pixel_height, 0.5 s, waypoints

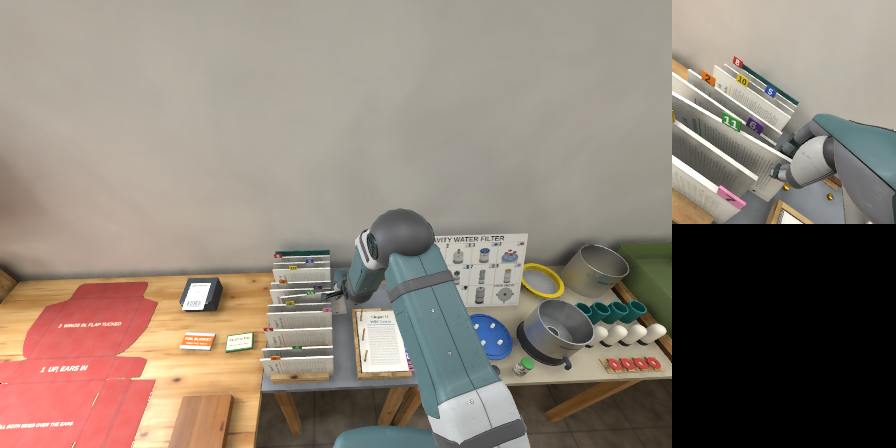R 2 869 550, -19 98 -1, -4 0 100, 1, tips 15 38 124, 21 54 126, 4 55 125. Base. Camera 1028, 0 70 72, 100 0 0

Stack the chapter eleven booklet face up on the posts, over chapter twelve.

R338270292500500499499t501511496i499492497m501498499 B500500500
